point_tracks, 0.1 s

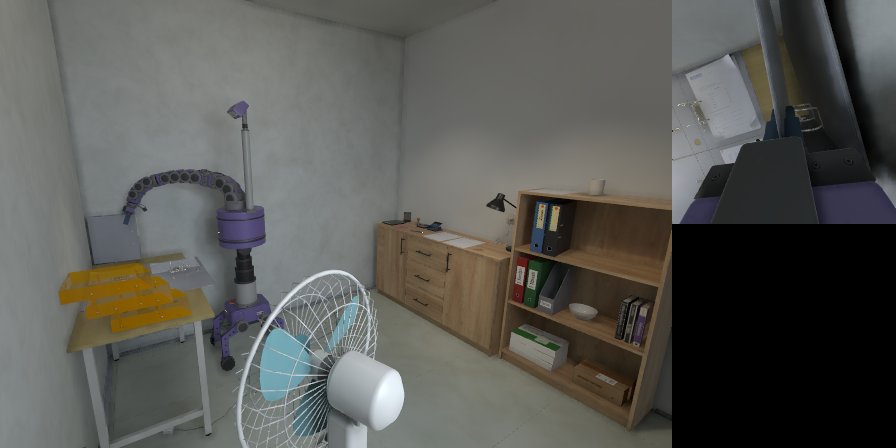R -1508 -10 2371, -35 94 5, -41 -20 89, 7. Base. Camera 671, 0 -98 -22
0: (130.4, 205.9, 2.365)
1: (124.8, 222.0, 2.358)
2: (125.4, 221.2, 2.383)
base: (0.000, 0.000, 0.000)

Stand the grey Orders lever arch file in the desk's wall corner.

0: (130.8, 206.6, 2.366)
1: (125.1, 222.5, 2.363)
2: (125.5, 221.9, 2.381)
